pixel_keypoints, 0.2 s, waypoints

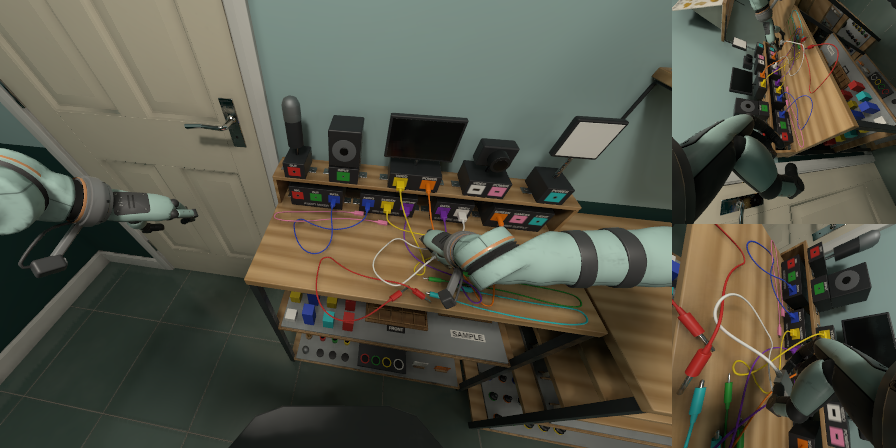R 221 69 540, 37 44 82, -48 -66 58, 8, tips 14 25 90, 15 53 92, 5 38 52. L -291 1 448, -16 29 94, -93 28 -25, 15, tips 14 -20 90, 14 -59 92, 5 -37 62. Base. Head 0 41. Camera 1365, 0 -66 -75

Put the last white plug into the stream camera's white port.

R628507454625542479616534468t502517492i503484490m500500500 L299461500330503501347497498t500500500i500500500m500500500 B500500500
